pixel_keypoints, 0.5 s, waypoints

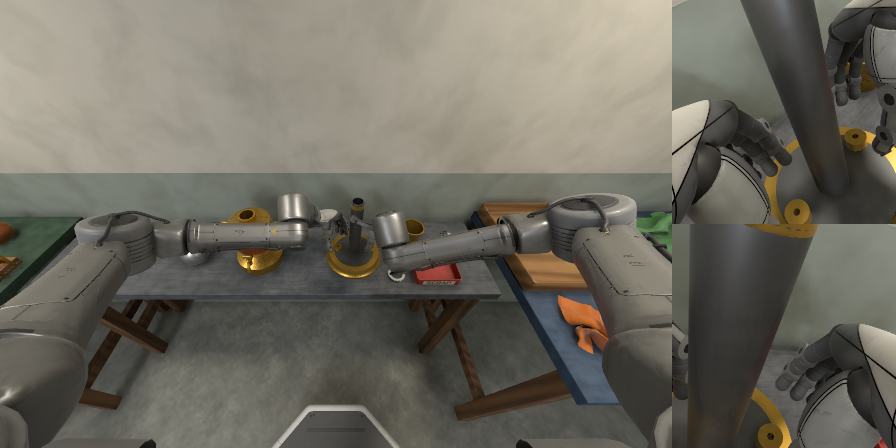R 116 53 776, -23 58 78, 48 -63 61, 66, tips 12 10 134, 25 92 136, 7 92 136, -11 92 131. L 6 52 775, 24 76 61, -48 63 -61, 66, tips 12 -10 134, 25 -93 135, 7 -92 136, -12 -92 131. Base. Head 0 46. Camera 684, 0 -69 -72

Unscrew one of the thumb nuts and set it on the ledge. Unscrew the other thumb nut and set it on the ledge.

R547493503529534515538515495t502513501i500489500m500487500r500487500 L492480509496533516506514496t502487500i500513500m500513500r500513500 B500500500
